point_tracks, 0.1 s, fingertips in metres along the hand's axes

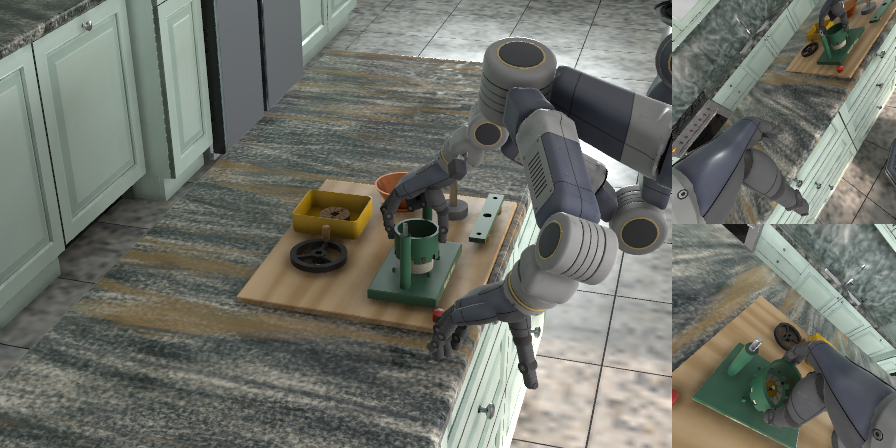R 139 14 1836, 3 88 47, -95 -12 29, 70, tips 15 4 125, 24 89 126, 6 90 125, -10 43 56, -22 42 51. L 191 169 1326, 3 88 47, 73 30 -61, 96, tips 15 12 123, 21 -105 124, 4 -106 125, -13 -107 122, -28 -104 102. Base. Camera 1865, -3 -88 -47
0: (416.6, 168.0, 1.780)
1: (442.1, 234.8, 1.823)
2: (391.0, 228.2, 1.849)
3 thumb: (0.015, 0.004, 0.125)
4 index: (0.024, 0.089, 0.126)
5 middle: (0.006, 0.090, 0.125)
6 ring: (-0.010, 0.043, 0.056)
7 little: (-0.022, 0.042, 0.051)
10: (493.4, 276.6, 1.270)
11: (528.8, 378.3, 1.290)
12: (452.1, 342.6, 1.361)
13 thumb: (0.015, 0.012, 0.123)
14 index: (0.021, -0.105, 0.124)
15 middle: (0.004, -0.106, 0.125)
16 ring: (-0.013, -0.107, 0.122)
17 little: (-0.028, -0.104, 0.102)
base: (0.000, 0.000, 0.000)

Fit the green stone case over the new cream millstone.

0: (416.8, 171.1, 1.782)
1: (437.8, 237.2, 1.828)
2: (395.4, 231.7, 1.850)
3 thumb: (0.017, 0.034, 0.122)
4 index: (0.022, 0.075, 0.125)
5 middle: (0.006, 0.075, 0.123)
7 little: (-0.021, 0.041, 0.052)
10: (493.5, 276.7, 1.270)
11: (528.8, 378.4, 1.290)
12: (452.0, 342.6, 1.361)
14 index: (0.021, -0.106, 0.124)
